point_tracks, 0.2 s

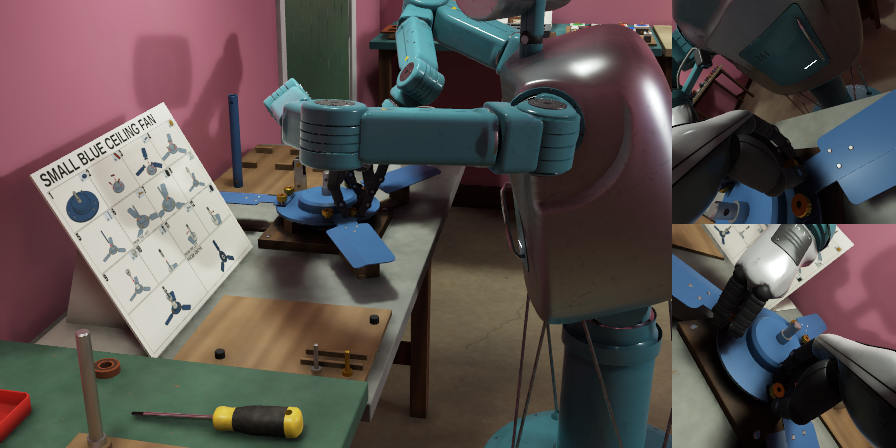R 58 -71 1693, 2 93 36, -100 5 -7, 15, tips 8 32 123, 24 63 125, 5 60 123. L 28 -29 1586, 2 94 35, -92 15 -36, 14, tips 25 -32 123, 24 -63 125, 5 -58 124. Base. Camera 616, -2 -93 -36
0: (364.8, 124.4, 1.650)
1: (374.5, 185.2, 1.695)
2: (356.3, 186.1, 1.692)
3: (0.008, 0.032, 0.123)
4: (0.024, 0.063, 0.125)
5: (0.005, 0.060, 0.123)
10: (349.8, 141.7, 1.544)
11: (341.8, 208.2, 1.580)
12: (359.1, 205.5, 1.592)
13: (0.025, -0.032, 0.123)
14: (0.024, -0.063, 0.125)
15: (0.005, -0.058, 0.124)
base: (0.000, 0.000, 0.000)

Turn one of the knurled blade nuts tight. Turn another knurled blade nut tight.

0: (365.1, 124.1, 1.650)
1: (373.5, 183.8, 1.701)
2: (357.7, 187.1, 1.685)
4: (0.023, 0.062, 0.125)
5: (0.005, 0.061, 0.123)
10: (350.0, 141.3, 1.542)
11: (344.7, 208.7, 1.574)
12: (356.3, 204.1, 1.596)
13: (0.025, -0.033, 0.123)
14: (0.024, -0.062, 0.125)
15: (0.005, -0.056, 0.123)
